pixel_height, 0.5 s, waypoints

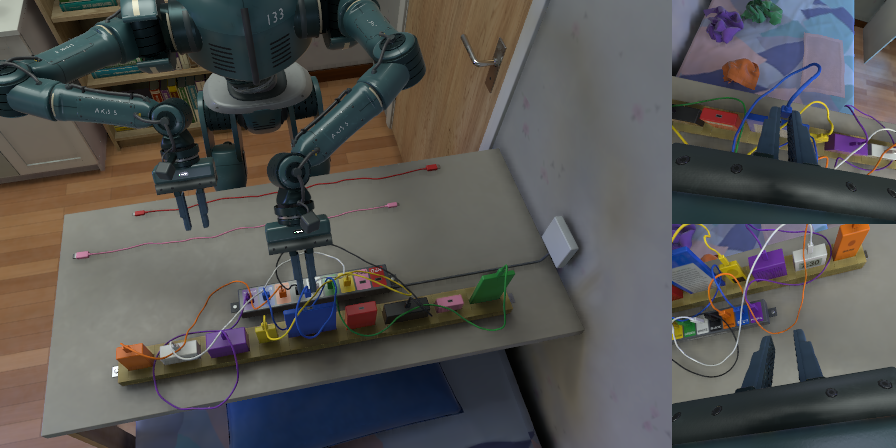R -275 854 543, 11 82 -57, -98 -1 -20, 23. L -53 838 398, 13 71 -69, -98 0 -19, 10. Base. Camera 1052, 0 85 53, 100 0 0

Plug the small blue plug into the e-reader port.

R195221198500500500500 L307292188500500500490 B500500500
